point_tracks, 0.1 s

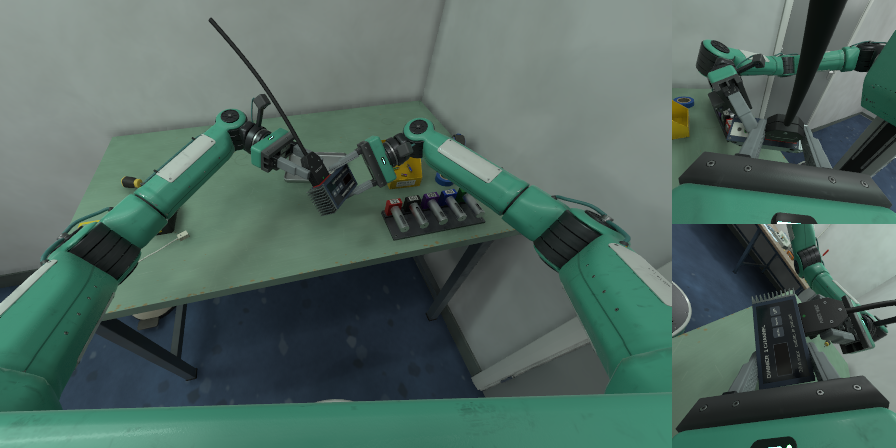R 13 -103 669, -88 48 4, -46 -81 -37, 65. L -55 -127 616, 88 45 -17, -44 61 -66, 49. Camera 603, 0 -64 -77
0: (384.6, 155.8, 0.664)
1: (348.3, 195.1, 0.685)
2: (332.3, 164.5, 0.654)
10: (264.9, 144.0, 0.636)
11: (302.0, 173.4, 0.593)
12: (317.6, 158.6, 0.639)

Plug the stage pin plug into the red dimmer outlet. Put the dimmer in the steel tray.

0: (384.6, 153.7, 0.660)
1: (344.6, 188.8, 0.675)
2: (332.3, 160.1, 0.650)
10: (268.3, 148.0, 0.638)
11: (306.7, 177.1, 0.599)
12: (319.7, 164.2, 0.639)
